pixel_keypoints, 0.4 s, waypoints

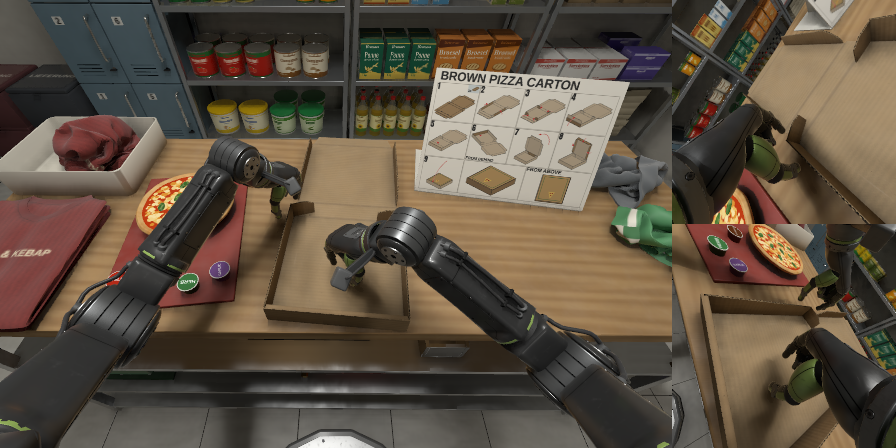R 16 93 614, 0 66 75, -65 -58 50, 28, tips 16 19 124, 15 80 125, 6 44 74, -10 40 66, -21 39 60. L -113 -46 720, -4 63 77, -48 66 -57, 35, tips 15 -12 124, 15 -81 125, 6 -44 75, -10 -40 66, -21 -39 59. Base. Head 0 49. Camera 576, 0 -66 -75

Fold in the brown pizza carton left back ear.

R508495466516571468497543474t499494500i500501500m500500500r500500500l500500500 L445402483444473488455454483t500500500i500500500m500500500r500500500l500500500 B500500500 E501499
